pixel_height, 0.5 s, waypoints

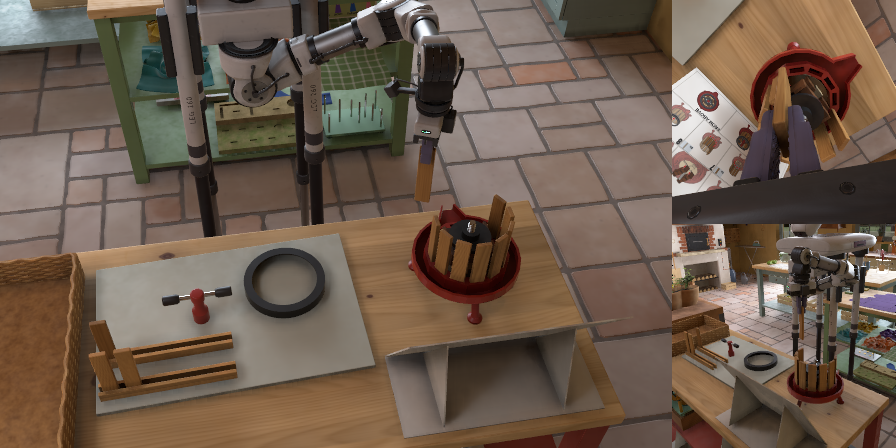R 186 1062 1146, 0 100 -1, 27 1 96, 9. Base. Camera 1439, 0 74 67, 100 0 0

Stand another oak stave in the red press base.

R484146352500509499491 B500500500
